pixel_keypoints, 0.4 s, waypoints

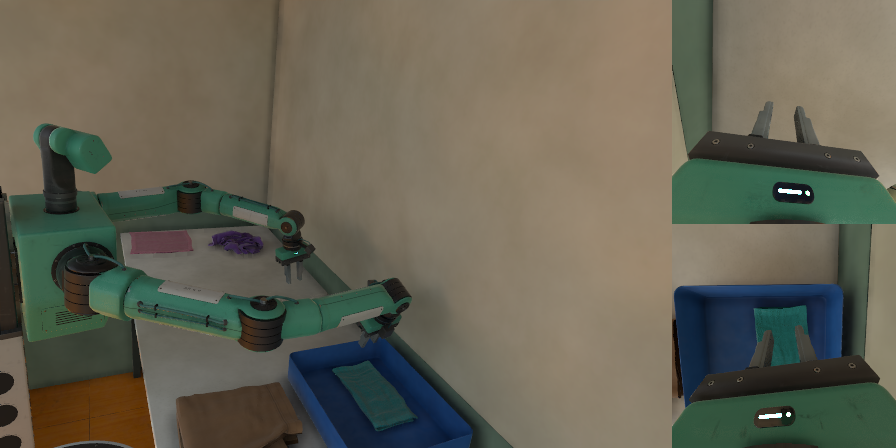R 93 332 1378, -27 71 65, 83 -17 53, 32. L -145 188 1673, 0 92 40, -82 23 -52, 32. Base. Camera 889, 11 -94 -32

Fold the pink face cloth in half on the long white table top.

R545635498524676499538667499 L456533499451582499464576499 B496624556
